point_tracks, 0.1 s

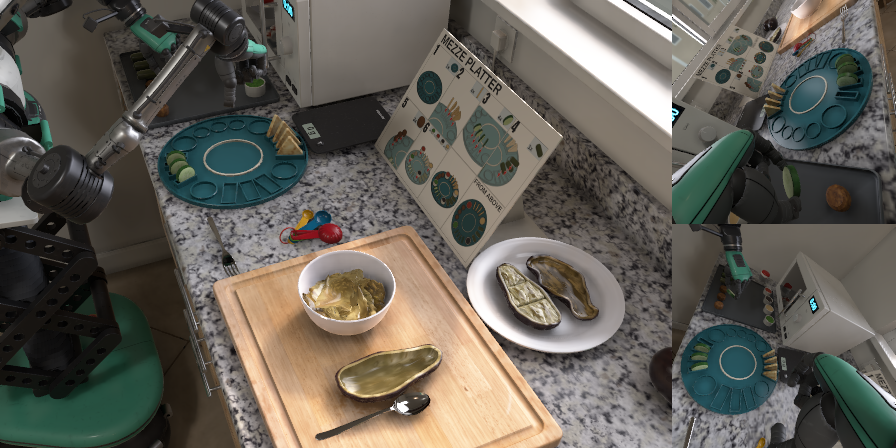R -176 -227 1264, 0 74 67, 12 -67 74, 29, tips 16 16 107, 16 78 108, 6 43 75, -10 41 66, -21 39 59. L -391 -347 1665, 10 66 74, -88 -29 38, 22, tips 14 -22 124, 15 -72 126, 7 -45 63, -10 -43 57, -22 -42 52. Base. Camera 973, 0 -74 -67
0: (228.2, 31.4, 1.184)
1: (231.9, 101.6, 1.246)
2: (238.2, 86.7, 1.282)
3: (0.016, 0.016, 0.107)
4: (0.016, 0.078, 0.108)
5: (0.006, 0.043, 0.075)
6: (-0.010, 0.041, 0.066)
7: (-0.021, 0.039, 0.059)
10: (151.5, 29.0, 1.576)
11: (159.4, 71.7, 1.673)
12: (173.6, 75.5, 1.657)
13: (0.014, -0.022, 0.124)
14: (0.015, -0.072, 0.126)
15: (0.007, -0.045, 0.063)
16: (-0.010, -0.043, 0.057)
17: (-0.022, -0.042, 0.052)
base: (0.000, 0.000, 0.000)

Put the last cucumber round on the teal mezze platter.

0: (228.0, 31.3, 1.184)
1: (231.8, 101.5, 1.246)
2: (237.9, 86.7, 1.282)
3: (0.015, 0.017, 0.107)
5: (0.006, 0.043, 0.074)
6: (-0.010, 0.041, 0.065)
10: (155.7, 38.9, 1.540)
11: (161.2, 87.4, 1.621)
12: (171.8, 89.0, 1.614)
13: (0.015, -0.033, 0.122)
14: (0.016, -0.060, 0.124)
16: (-0.010, -0.042, 0.057)
